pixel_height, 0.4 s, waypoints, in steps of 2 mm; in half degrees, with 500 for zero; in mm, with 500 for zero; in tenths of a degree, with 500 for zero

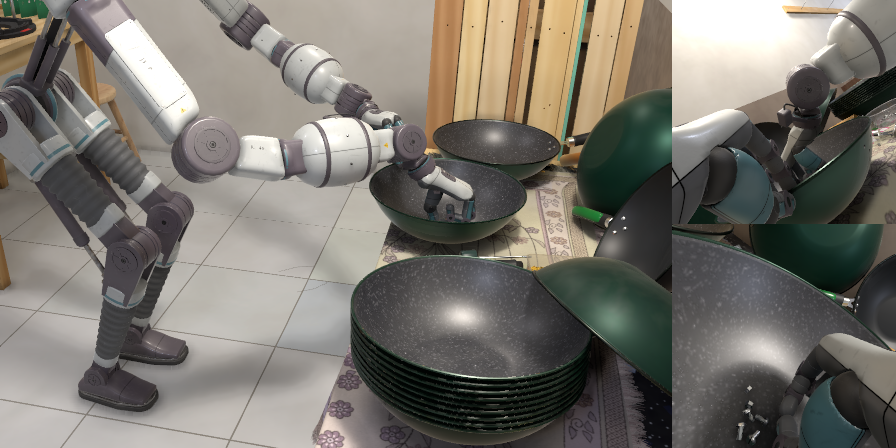R 282 790 1506, 4 100 -1, 99 -4 -10, 0, tips 24 47 134, 28 66 136, 9 55 83. L 167 692 1680, 37 74 -56, -41 67 62, 0, tips 22 -55 151, 31 -72 154, 5 -73 153. Base. Camera 1347, 1 46 89, 100 -2 0

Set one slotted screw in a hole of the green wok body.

R449230277500500500501t501503499i500497499m500500500 L397161327500500500500t501485494i499515494m500506497 B500500500
